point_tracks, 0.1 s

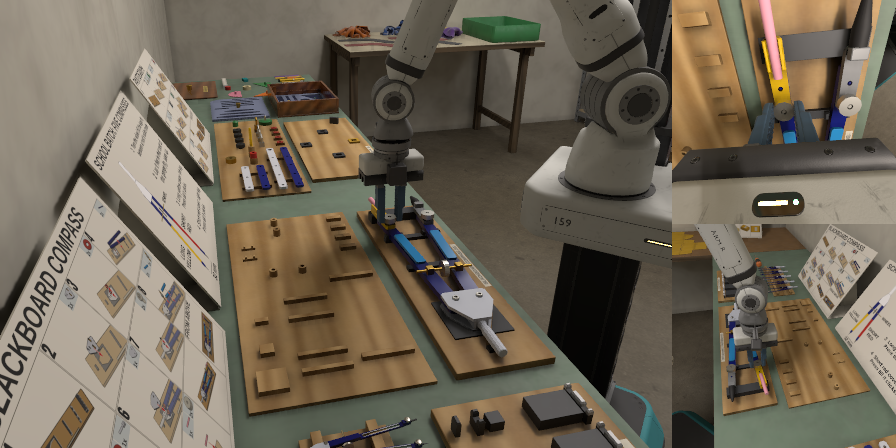R 102 -17 1082, 2 90 44, 98 -11 19, 23. Base. Camera 511, -1 -90 -44
0: (390.1, 153.8, 1.030)
1: (377.7, 215.1, 1.078)
2: (399.5, 212.6, 1.086)
base: (0.000, 0.000, 0.000)

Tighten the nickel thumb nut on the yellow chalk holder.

0: (390.2, 153.8, 1.030)
1: (383.3, 213.3, 1.085)
2: (393.8, 214.3, 1.080)
